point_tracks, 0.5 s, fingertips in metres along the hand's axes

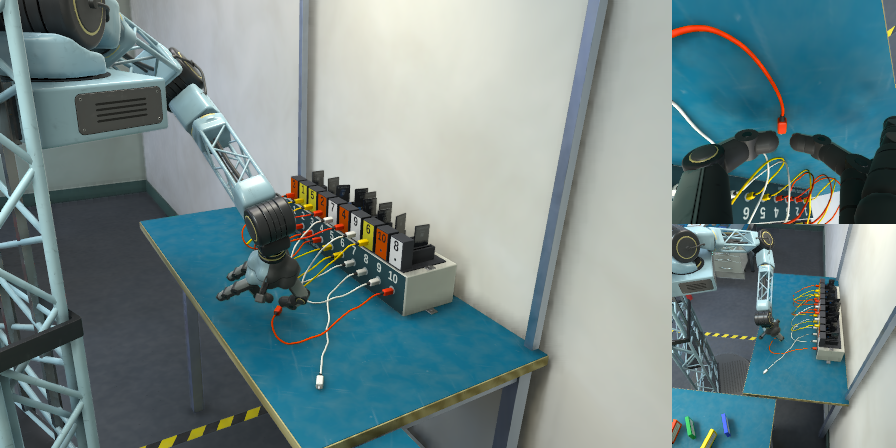R -140 183 1308, -3 68 73, -96 -22 16, 13, tips 0 -19 158, 30 125 157, 0 17 160, -30 125 157. Camera 1493, 4 -93 -37
0: (272.8, 269.2, 1.221)
1: (282.0, 302.5, 1.306)
2: (268.8, 299.2, 1.311)
3 thumb: (0.000, -0.019, 0.158)
4 index: (0.030, 0.125, 0.157)
5 middle: (0.000, 0.017, 0.160)
6 ring: (-0.030, 0.125, 0.157)

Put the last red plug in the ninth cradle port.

0: (274.1, 287.5, 1.217)
1: (280.9, 314.0, 1.312)
2: (269.0, 311.0, 1.315)
3 thumb: (0.000, -0.015, 0.158)
5 middle: (0.000, 0.014, 0.160)
6 ring: (-0.030, 0.124, 0.157)
